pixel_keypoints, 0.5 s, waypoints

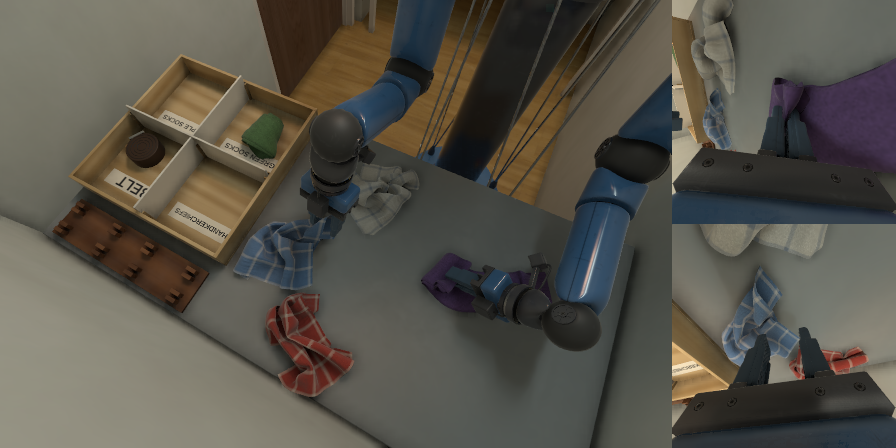R -20 -3 666, -9 55 83, 82 52 -25, 39. L 249 110 702, -48 -20 85, 53 71 46, 8. Base. Camera 731, -4 -37 -93

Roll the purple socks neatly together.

R494438500 L673614500623589504616569494 B500500500
